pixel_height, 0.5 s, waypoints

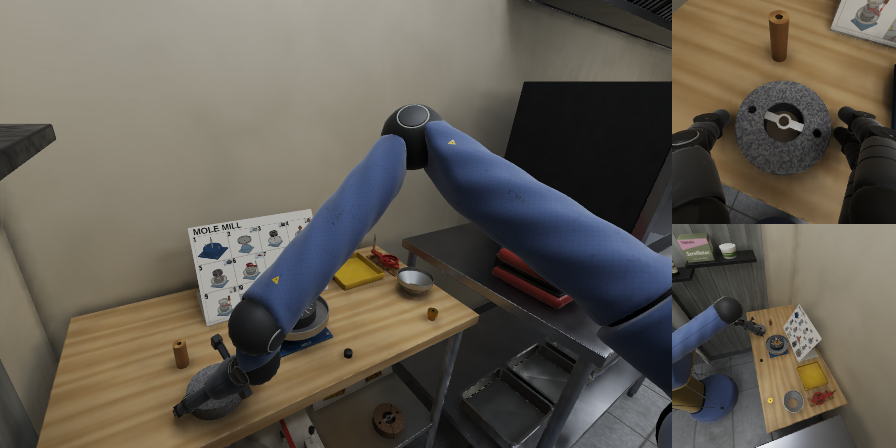R -241 630 511, -49 76 43, 66 0 75, 142, tips 0 -83 176, 15 82 178, -15 82 178. Base. Camera 666, 2 39 92, 100 -5 0

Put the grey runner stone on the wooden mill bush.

R216386029500500500501t500501500i500500500m500500500 B500500500
